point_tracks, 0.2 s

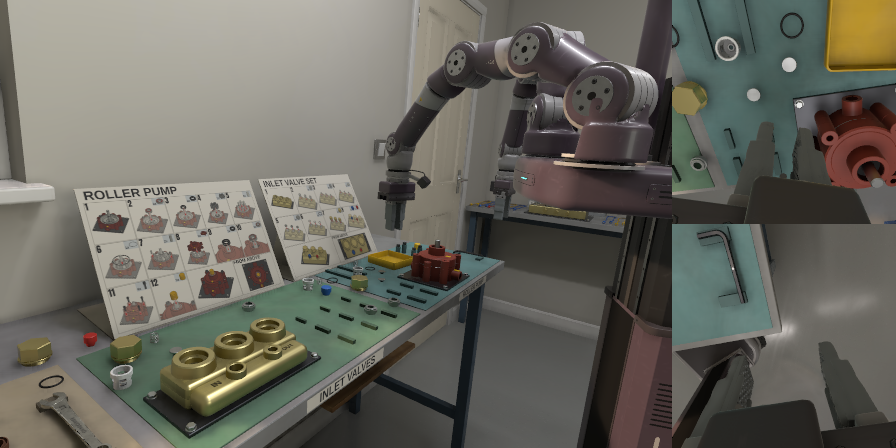R 572 -31 1400, -5 98 21, 61 -14 78, 58. L 163 4 1137, -5 98 20, 84 -7 53, 19. Base. Camera 378, 5 -98 -20
0: (505.2, 179.4, 1.374)
1: (496.9, 215.4, 1.370)
2: (503.5, 212.6, 1.430)
10: (396.5, 181.7, 1.112)
11: (398.3, 223.9, 1.147)
12: (387.6, 224.9, 1.126)
base: (0.000, 0.000, 0.000)

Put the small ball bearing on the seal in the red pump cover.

0: (504.1, 180.1, 1.381)
1: (495.9, 215.9, 1.376)
2: (502.6, 213.3, 1.436)
10: (395.8, 182.1, 1.119)
11: (397.7, 224.1, 1.153)
12: (387.0, 225.0, 1.132)
base: (0.024, -0.045, 0.000)
